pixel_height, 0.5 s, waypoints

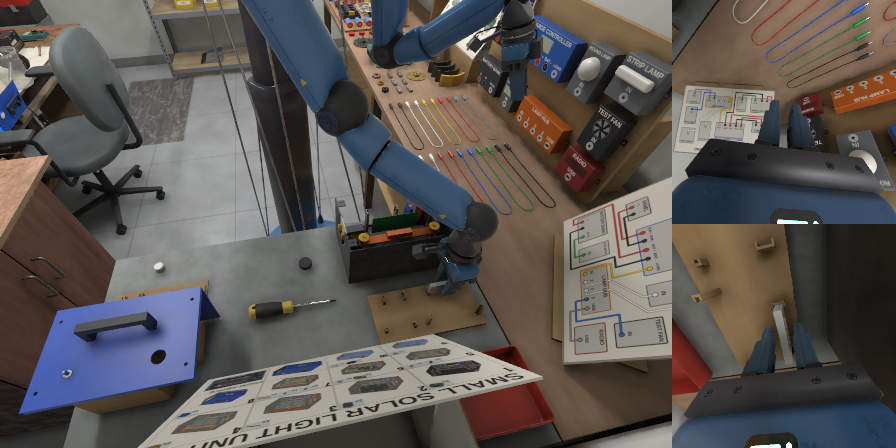R 251 686 392, 0 100 0, -19 0 98, 28. L 438 409 756, 32 93 -20, 53 0 85, 16. Base. Camera 726, -1 76 64, 100 1 0

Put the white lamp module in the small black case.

R445283038500500500472 L518092317 B500500500
